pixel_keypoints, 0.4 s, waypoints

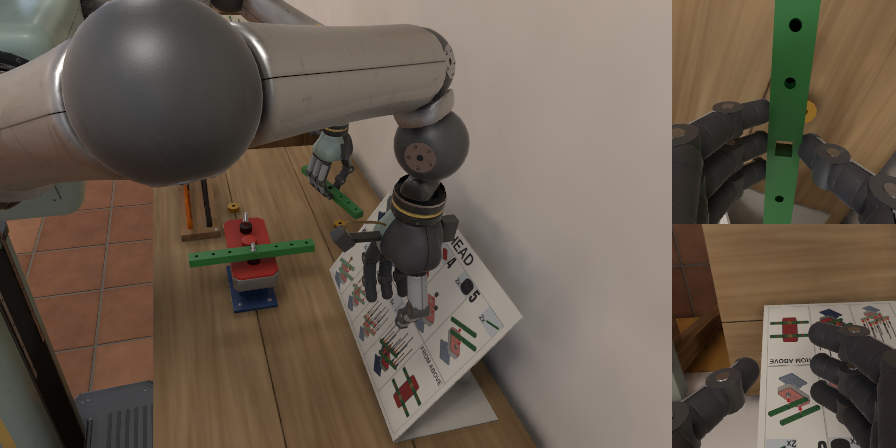R 78 103 648, -9 80 59, -30 -59 75, 34, tips 0 -26 145, 23 25 147, 0 26 147, -23 25 147. L -13 -89 1177, -7 80 60, 83 -29 49, 16, tips 0 17 144, 23 -16 146, 0 -16 146, -23 -16 146. Base. Camera 746, 8 -80 -59

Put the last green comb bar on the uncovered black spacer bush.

R574507500567639497549592502t500500500i500501500m500500500r500499500 L475361414475431419470438419t500474487i500515494m500515494r500515494 B500500500
